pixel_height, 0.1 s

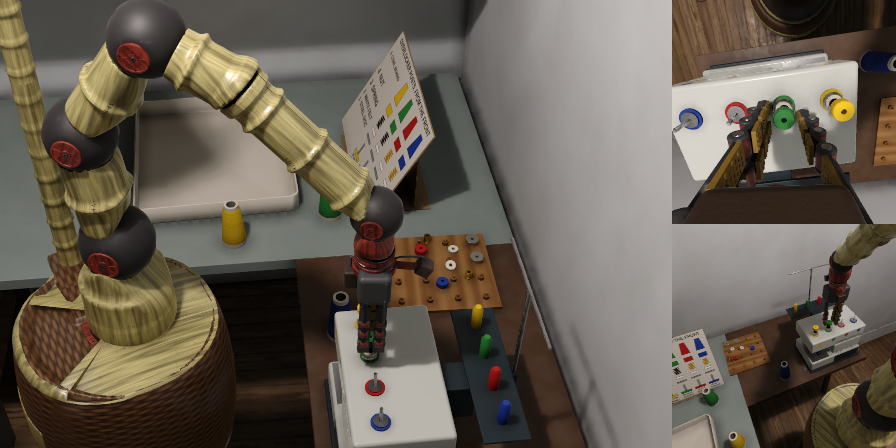R 60 1245 1054, -1 100 1, -1 -1 100, 32. Base. Camera 1521, 0 69 73, 100 0 0

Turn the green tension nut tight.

R369332276500455500500 B500500500
